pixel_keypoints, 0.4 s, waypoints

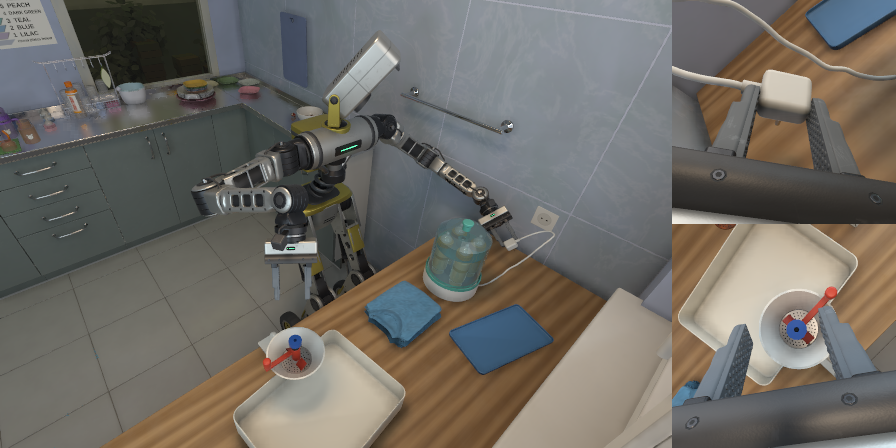R -96 153 798, 0 99 15, -100 2 -7, 55. L 637 61 1334, 30 83 -48, -78 50 38, 39. Base. Camera 988, 3 -78 -62

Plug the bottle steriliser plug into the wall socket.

R455522500473601500439602500 L653486502674523498683507500 B500500500
